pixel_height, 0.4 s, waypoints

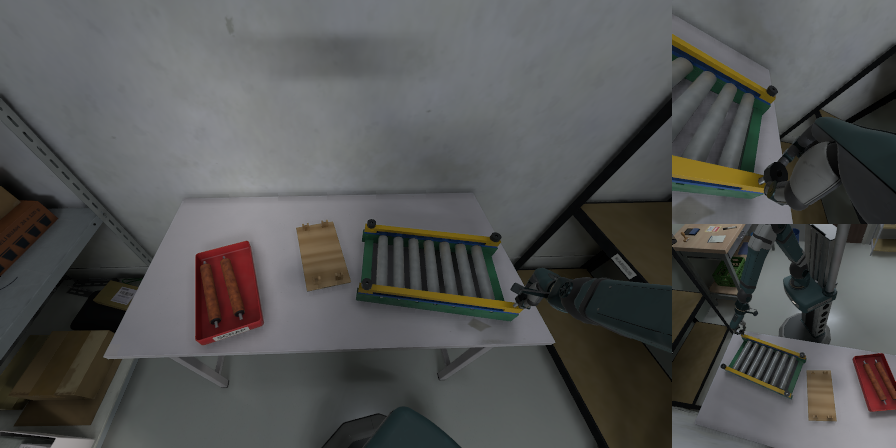R 473 616 292, 0 100 0, 57 0 82, 12, tips 15 26 124, 15 63 125, 7 44 63. Base. Head 48 49. Camera 742, 0 75 66, 100 0 0

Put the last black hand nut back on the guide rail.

R523298121500500500488t502519494i503481493m500500500 B500500500
